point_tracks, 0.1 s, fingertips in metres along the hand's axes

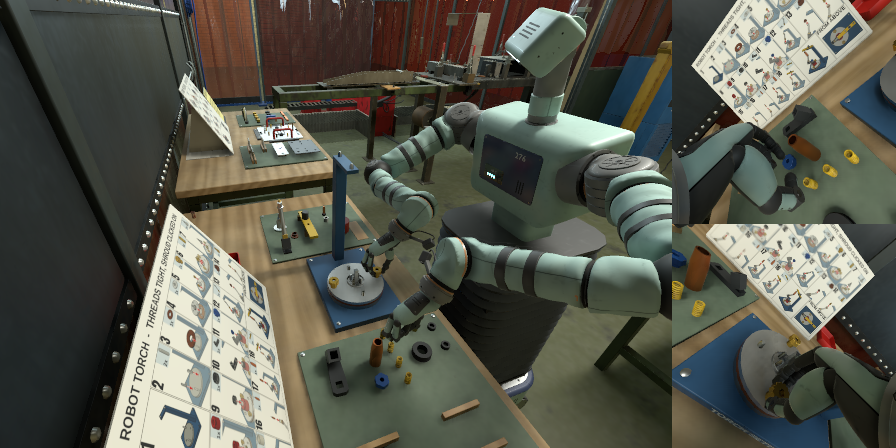R 113 126 842, -1 84 55, -98 9 -17, 16, tips 14 25 104, 20 52 105, 5 55 106. L 135 229 638, -1 84 55, 87 -26 42, 12, tips 14 -22 90, 14 -56 91, 5 -37 62. Base. Camera 624, 1 -84 -55
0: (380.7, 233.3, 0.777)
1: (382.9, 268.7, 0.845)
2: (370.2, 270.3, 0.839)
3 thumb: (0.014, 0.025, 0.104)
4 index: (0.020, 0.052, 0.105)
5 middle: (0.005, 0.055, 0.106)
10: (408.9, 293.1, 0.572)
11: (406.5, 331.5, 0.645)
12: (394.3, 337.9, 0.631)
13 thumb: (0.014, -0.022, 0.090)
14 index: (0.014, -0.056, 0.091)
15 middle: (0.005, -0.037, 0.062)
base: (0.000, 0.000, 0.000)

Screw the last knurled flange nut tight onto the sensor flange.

0: (380.2, 232.9, 0.778)
1: (382.7, 267.9, 0.848)
2: (370.1, 270.1, 0.840)
3 thumb: (0.014, 0.024, 0.104)
4 index: (0.020, 0.053, 0.105)
5 middle: (0.005, 0.056, 0.106)
10: (409.0, 292.7, 0.573)
11: (406.6, 331.1, 0.645)
12: (394.4, 337.6, 0.632)
15 middle: (0.005, -0.036, 0.062)
